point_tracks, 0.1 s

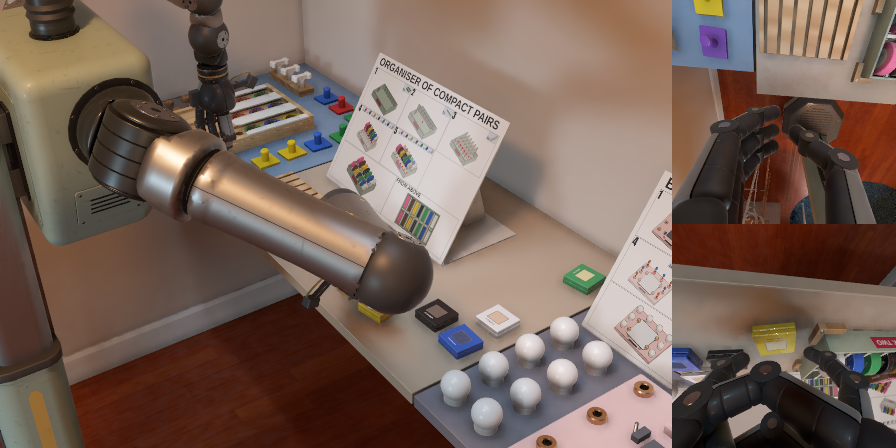R 55 121 1587, 37 47 80, -71 -42 57, 62, tips 0 -49 142, 23 -44 48, 0 31 147, -23 -45 45. L -234 -161 1821, 3 84 55, 54 45 -72, 10, tips 0 15 145, 23 -13 147, 0 -13 147, -23 -13 146. Base. Camera 1020, -3 -84 -55
0: (341.7, 261.9, 1.491)
1: (383.3, 302.2, 1.563)
2: (349.6, 280.8, 1.610)
3: (0.000, -0.049, 0.142)
4: (0.023, -0.044, 0.048)
5: (0.000, 0.031, 0.147)
6: (-0.023, -0.045, 0.045)
10: (214.0, 89.7, 1.755)
11: (223.6, 146.7, 1.810)
12: (217.0, 141.0, 1.831)
13: (0.000, 0.015, 0.145)
14: (0.023, -0.013, 0.147)
15: (0.000, -0.013, 0.147)
16: (-0.023, -0.013, 0.146)
base: (0.000, 0.000, 0.000)

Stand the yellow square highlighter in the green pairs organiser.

0: (340.5, 273.1, 1.498)
1: (382.1, 312.4, 1.571)
2: (348.4, 290.8, 1.618)
3: (0.000, -0.049, 0.143)
4: (0.023, -0.043, 0.048)
5: (0.000, 0.030, 0.147)
6: (-0.023, -0.044, 0.044)
10: (214.1, 89.7, 1.755)
11: (223.6, 146.6, 1.810)
12: (217.1, 141.0, 1.832)
13: (0.000, 0.014, 0.145)
16: (-0.023, -0.012, 0.146)
